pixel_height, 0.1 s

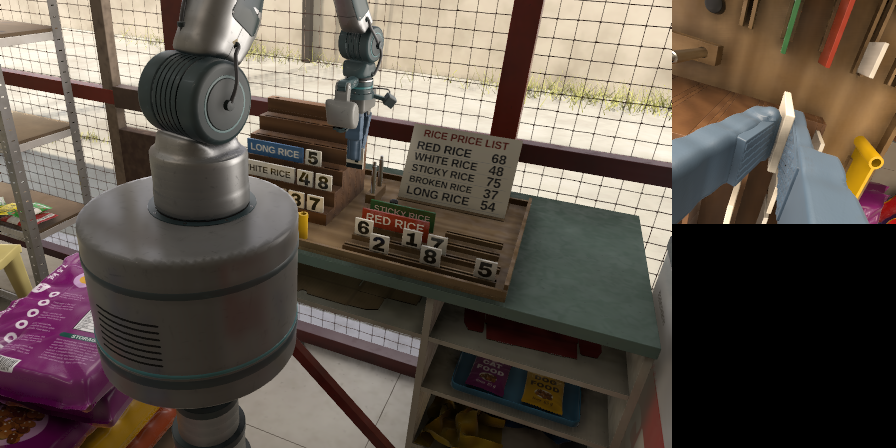R 63 422 1193, 1 100 -1, -40 -1 -92, 5. Base. Camera 594, 2 45 89, 100 -5 0

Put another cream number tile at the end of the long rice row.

R338145178501500501495 B500500500
